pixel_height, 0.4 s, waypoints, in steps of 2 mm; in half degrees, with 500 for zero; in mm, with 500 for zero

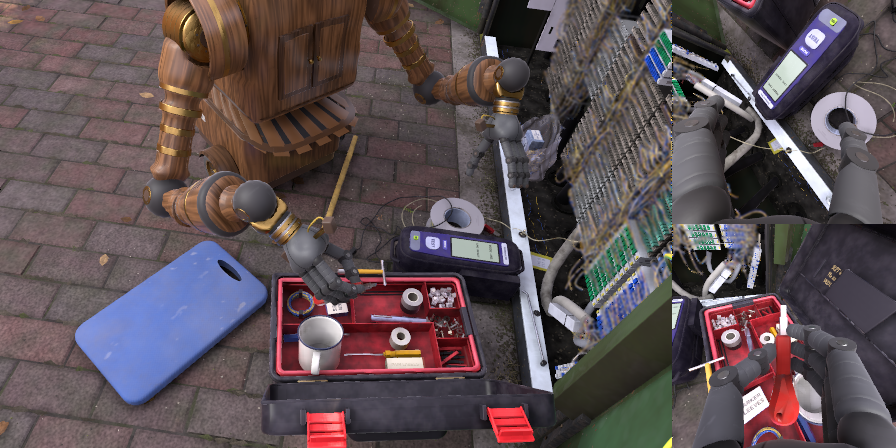R 88 771 492, 77 48 -41, -37 -18 -91, 11, tips 0 -16 144, 23 12 146, 0 13 147, -23 11 146. L 443 818 854, -4 81 -59, -50 49 71, 126, tips 0 76 145, 23 -74 147, 0 -74 147, -23 -74 147. Camera 1097, 6 77 64, 100 -8 0

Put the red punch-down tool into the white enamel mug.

R346283165471466480489t500526486i500486494m500484493r500486494 L492174139500500500500
